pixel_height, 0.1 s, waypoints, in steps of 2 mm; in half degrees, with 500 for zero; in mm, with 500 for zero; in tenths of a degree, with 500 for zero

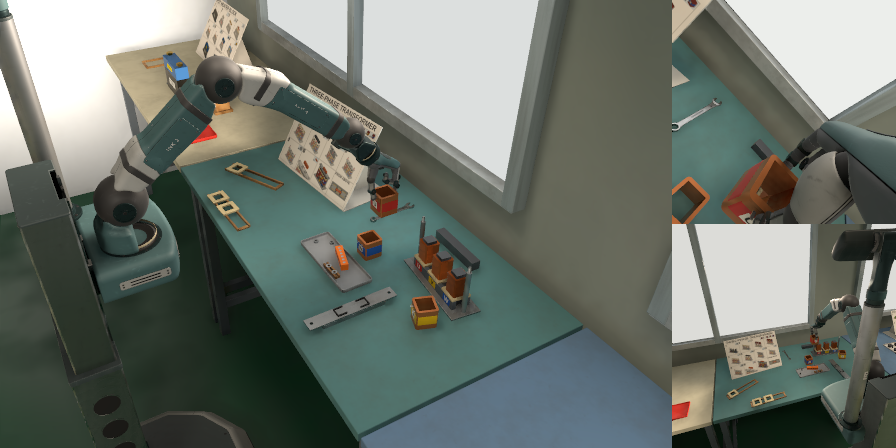R 128 901 1387, 4 100 -6, 87 0 49, 35, tips 15 12 124, 15 79 125, 6 45 63. Base. Camera 1994, 0 59 81, 100 1 0

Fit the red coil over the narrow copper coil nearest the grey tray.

R383201531500499500484t501523496i502477495m500499501 B501500500
